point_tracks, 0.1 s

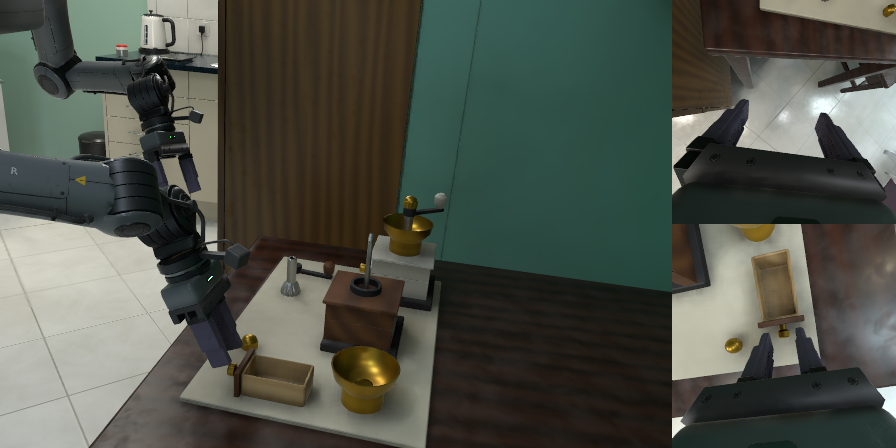R -157 177 818, 34 90 26, -20 34 -92, 33. L -333 -73 1228, 30 95 5, -36 16 -92, 94. Camera 1281, 8 -93 -36
0: (189.5, 273.7, 0.788)
1: (231.0, 338.5, 0.843)
2: (216.8, 358.8, 0.794)
10: (160.5, 134.1, 1.221)
11: (161.2, 191.4, 1.175)
12: (193.9, 185.7, 1.280)

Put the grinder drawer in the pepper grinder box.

0: (191.7, 290.3, 0.796)
1: (232.8, 353.4, 0.851)
2: (218.8, 374.4, 0.802)
10: (160.6, 134.1, 1.221)
11: (161.3, 191.4, 1.175)
12: (194.0, 185.7, 1.280)
